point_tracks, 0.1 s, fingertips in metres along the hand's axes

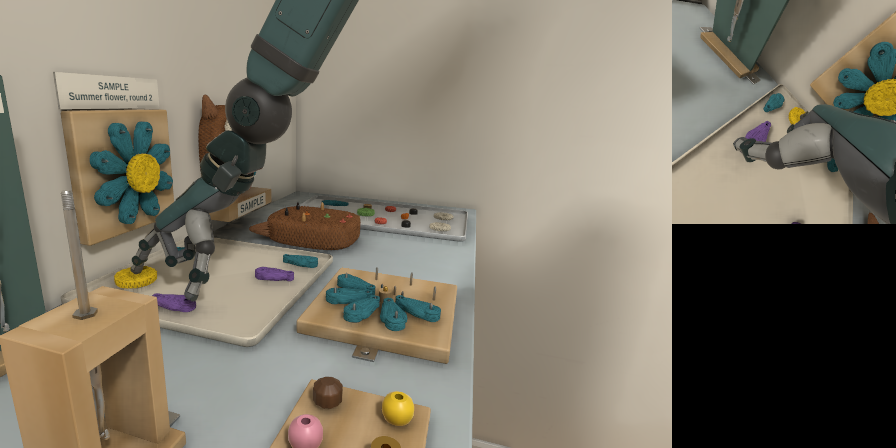R -185 74 554, 8 96 26, -97 2 25, 59, tips 68 20 113, 21 42 63, 4 145 110. Base. Camera 259, 3 -96 -29
0: (178.5, 189.4, 0.523)
1: (221.8, 279.1, 0.545)
2: (168.9, 278.2, 0.564)
3 thumb: (0.068, 0.020, 0.113)
4 index: (0.021, 0.042, 0.063)
5 middle: (0.004, 0.145, 0.110)
base: (0.000, 0.000, 0.000)

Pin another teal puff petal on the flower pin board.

0: (193.1, 190.6, 0.524)
1: (235.6, 280.2, 0.545)
2: (182.9, 279.3, 0.565)
4 index: (0.021, 0.041, 0.064)
5 middle: (0.004, 0.143, 0.111)
